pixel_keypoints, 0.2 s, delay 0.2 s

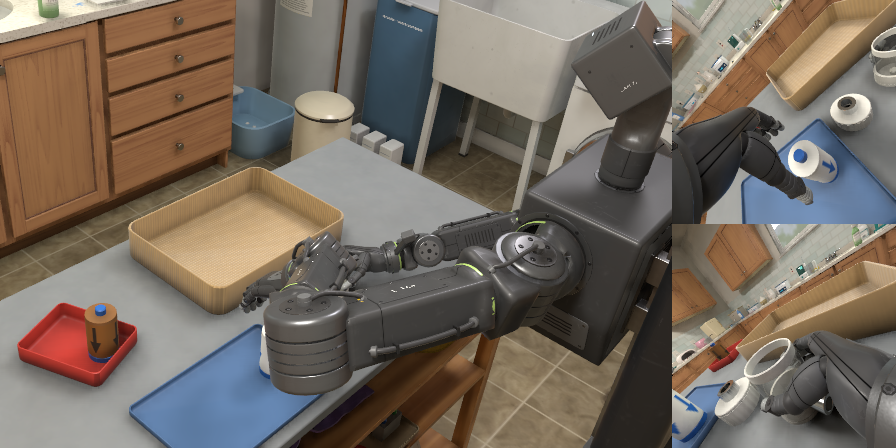R -7 105 1541, -65 59 -49, -76 -43 49, 57, tips 13 5 104, 18 74 106, 3 75 105, -10 76 102, -23 73 92. L -97 153 1305, -10 82 56, 76 43 -49, 81, tips 13 9 104, 18 -87 105, 3 -87 105, -11 -87 102, -24 -86 87. Base. Camera 1800, 11 -82 -56

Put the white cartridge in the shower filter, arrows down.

R533524500507589502484567498t501539491i499482499m500490499r501494500l501497501 L447566512461670514423630509t500492501i500506500m500505500r500505500l500503502 B500500500
